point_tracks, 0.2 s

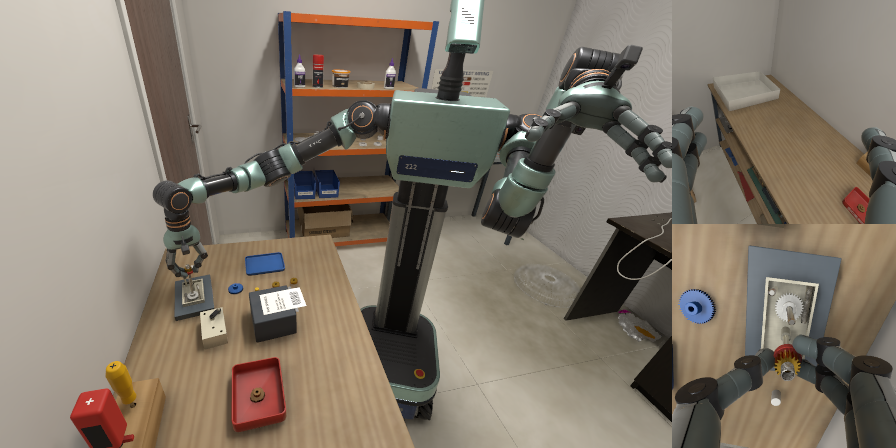R -424 132 943, -5 86 51, -85 24 -48, 13, tips 0 -15 145, 12 15 146, -12 15 147. L 334 -97 420, -43 69 -59, -90 -34 25, 126, tips 0 75 145, 12 -74 147, -12 -74 147. Base. Camera 724, 5 -85 -52
0: (180.3, 233.9, 0.881)
1: (194.4, 266.9, 0.951)
2: (182.2, 270.4, 0.935)
3: (0.000, -0.015, 0.145)
4: (0.012, 0.015, 0.146)
5: (-0.012, 0.015, 0.147)
10: (591.4, 103.2, 0.490)
11: (534.6, 131.8, 0.438)
12: (660.4, 164.2, 0.401)
13: (0.000, 0.075, 0.145)
14: (0.012, -0.074, 0.147)
15: (-0.012, -0.074, 0.147)
base: (0.000, 0.000, 0.000)

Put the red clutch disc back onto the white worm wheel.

0: (179.4, 232.1, 0.874)
1: (191.4, 266.3, 0.940)
2: (183.9, 268.4, 0.930)
3: (0.000, -0.006, 0.141)
4: (0.012, 0.010, 0.144)
5: (-0.012, 0.008, 0.144)
10: (591.4, 103.3, 0.490)
11: (534.6, 131.8, 0.438)
12: (660.3, 164.4, 0.401)
